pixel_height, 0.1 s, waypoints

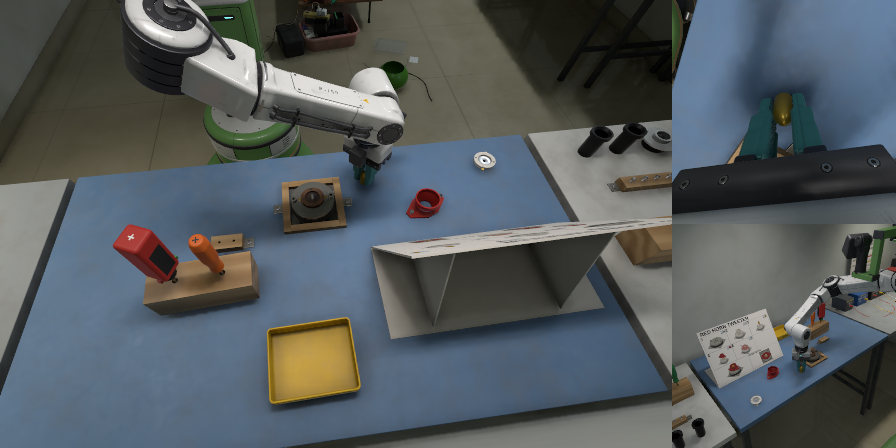R 63 615 508, 0 100 0, 78 0 -62, 20. Base. Camera 638, -1 85 52, 100 1 0

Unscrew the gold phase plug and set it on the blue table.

R364175024500500500514 B500500500
